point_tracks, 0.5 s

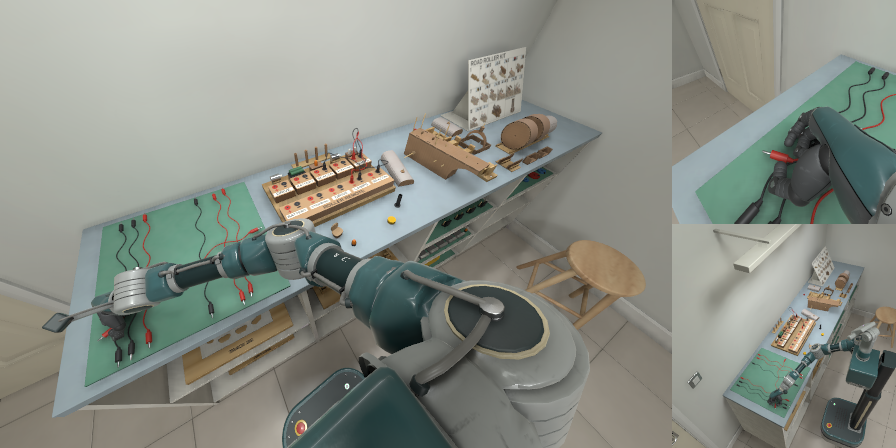R -544 256 541, -32 87 38, -81 -46 36, 12, tips 18 27 106, 17 66 108, 6 43 74, -10 41 66, -21 39 59. Base. Head -36 52. Camera 1396, 0 -62 -79
0: (106.3, 291.4, 0.496)
1: (112.8, 333.1, 0.535)
2: (106.8, 324.7, 0.547)
3: (0.018, 0.027, 0.106)
4: (0.017, 0.066, 0.108)
5: (0.006, 0.043, 0.074)
6: (-0.010, 0.041, 0.066)
7: (-0.021, 0.039, 0.059)
base: (0.000, 0.000, 0.000)
head: (-0.621, 0.901)

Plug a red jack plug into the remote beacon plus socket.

0: (110.5, 294.1, 0.505)
1: (116.5, 334.7, 0.545)
2: (110.6, 326.4, 0.557)
3: (0.018, 0.027, 0.107)
4: (0.017, 0.067, 0.107)
5: (0.006, 0.044, 0.074)
6: (-0.010, 0.040, 0.066)
head: (-0.622, 0.902)
